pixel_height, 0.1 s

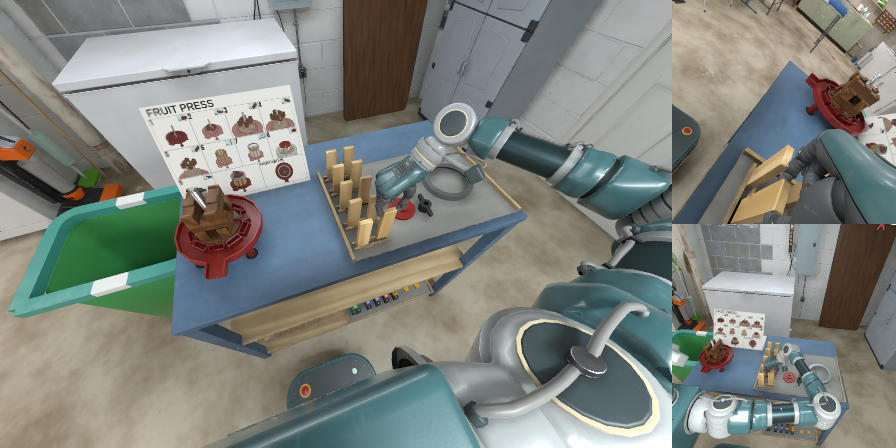R 130 437 341, 0 100 -1, -95 0 -31, 16, tips 15 24 124, 15 67 125, 7 44 64, -9 41 57, -22 41 52. Base. Head -18 55. Camera 587, 0 82 57, 100 0 0

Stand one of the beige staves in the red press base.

R393197197500500500485t502526492i504476491m500501499r499501499l500501499 B500500500 E500500
